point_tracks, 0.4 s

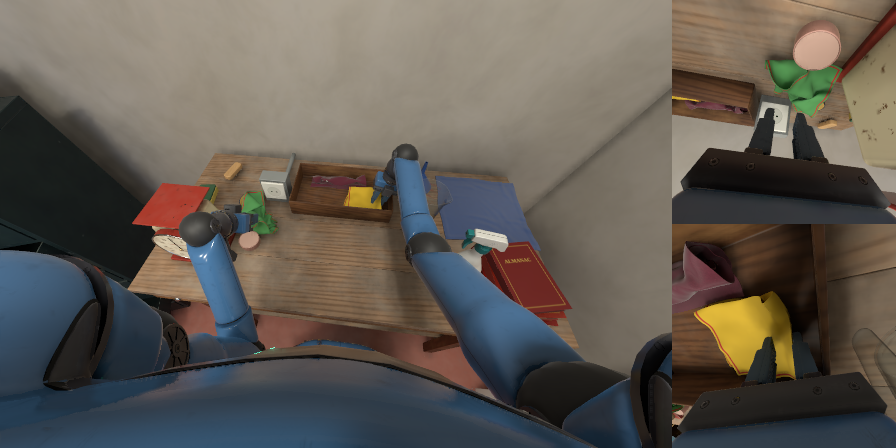R 163 -93 874, -22 52 83, 96 25 10, 26. L -270 -19 697, 8 -14 99, -99 -10 7, 28. Base. Camera 707, 0 -56 -83
0: (389.7, 178.2, 0.775)
1: (371.1, 197.7, 0.872)
2: (382.2, 200.7, 0.877)
10: (226.6, 221.8, 0.578)
11: (240.7, 216.0, 0.698)
12: (255.7, 217.6, 0.695)
base: (0.000, 0.000, 0.000)

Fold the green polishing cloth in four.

0: (389.8, 177.8, 0.774)
1: (371.2, 197.4, 0.871)
2: (382.3, 200.4, 0.876)
